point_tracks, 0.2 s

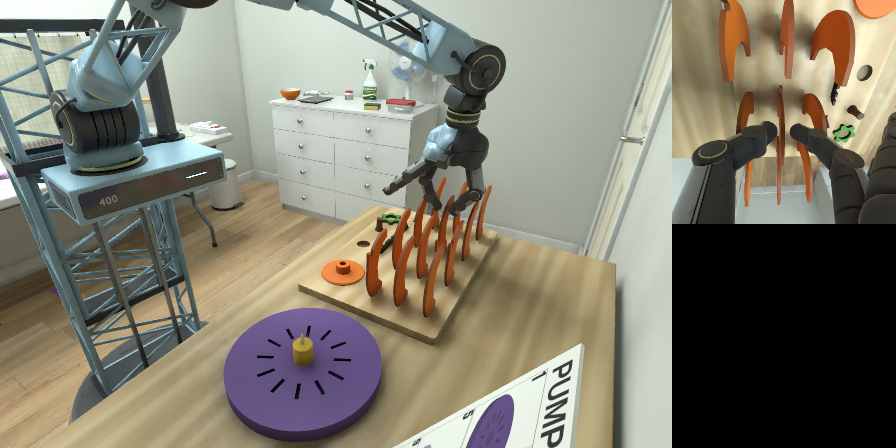R 234 -44 814, 0 81 58, -84 -31 45, 15, tips 0 -20 176, 30 122 159, 0 17 178, -30 122 159. Camera 475, -1 -89 -46
0: (455.0, 150.4, 0.744)
1: (452.9, 204.9, 0.806)
2: (437.2, 200.2, 0.821)
3: (0.000, -0.020, 0.176)
4: (0.030, 0.122, 0.159)
5: (0.000, 0.017, 0.178)
6: (-0.030, 0.122, 0.159)

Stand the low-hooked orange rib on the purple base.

0: (453.9, 158.4, 0.751)
1: (452.0, 211.8, 0.813)
2: (436.5, 207.0, 0.829)
4: (0.030, 0.124, 0.157)
5: (0.000, 0.018, 0.178)
6: (-0.030, 0.124, 0.157)
